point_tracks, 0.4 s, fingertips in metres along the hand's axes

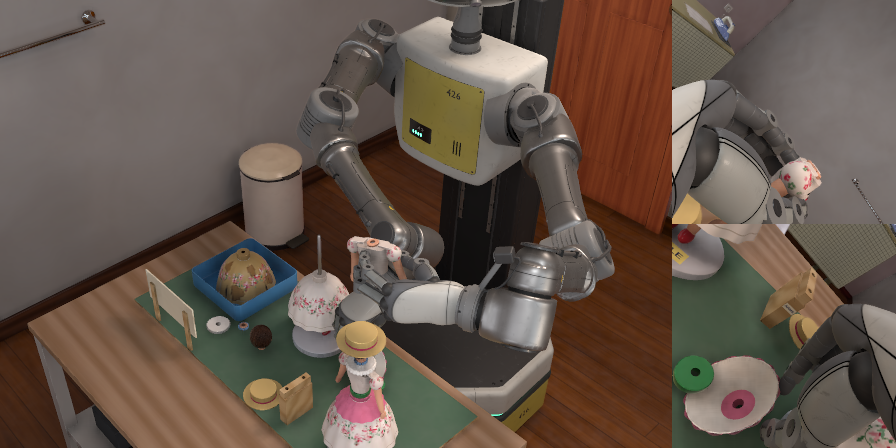R 39 225 1634, -13 67 73, -82 35 -46, 13, tips 15 29 135, 16 71 135, 7 47 80, -11 44 72. L 61 52 1277, -47 -47 75, 88 -28 37, 24, tips 15 -28 134, 26 -68 135, 7 -70 135, -11 -47 60. Base. Camera 1239, -1 -80 -61
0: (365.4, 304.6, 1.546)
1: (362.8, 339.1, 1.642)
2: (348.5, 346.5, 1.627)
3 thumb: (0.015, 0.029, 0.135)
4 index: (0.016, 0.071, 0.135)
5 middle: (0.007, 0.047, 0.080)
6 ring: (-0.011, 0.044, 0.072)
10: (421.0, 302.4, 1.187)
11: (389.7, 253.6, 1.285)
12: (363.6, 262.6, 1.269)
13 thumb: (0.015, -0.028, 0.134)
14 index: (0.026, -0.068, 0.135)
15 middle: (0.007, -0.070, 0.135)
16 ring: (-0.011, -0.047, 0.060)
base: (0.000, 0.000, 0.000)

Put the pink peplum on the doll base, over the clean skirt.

0: (367.6, 299.8, 1.531)
1: (369.7, 340.6, 1.619)
2: (355.1, 347.9, 1.604)
10: (421.2, 302.4, 1.187)
11: (385.5, 255.1, 1.282)
12: (368.3, 261.0, 1.271)
13 thumb: (0.009, -0.046, 0.129)
14 index: (0.025, -0.063, 0.134)
15 middle: (0.007, -0.058, 0.130)
16 ring: (-0.011, -0.046, 0.060)
